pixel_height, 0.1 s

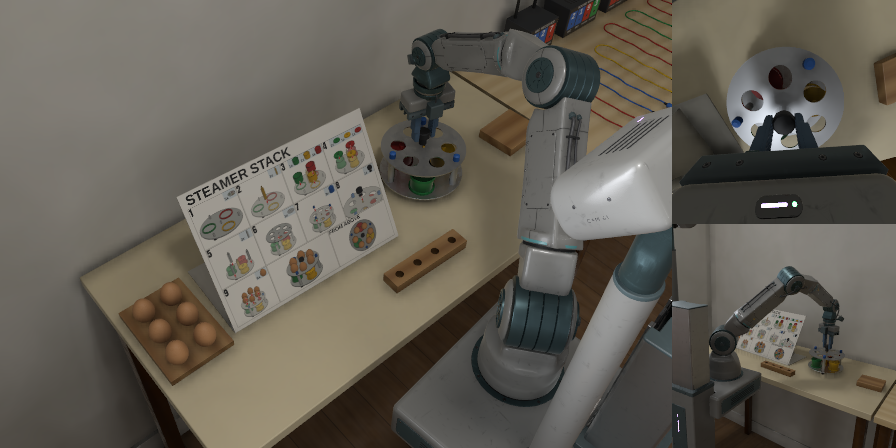R 199 1058 1213, 1 100 1, 92 -1 39, 30. Base. Camera 1187, 0 75 66, 100 0 0

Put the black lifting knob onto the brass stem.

R423134126499500500470 B500500500
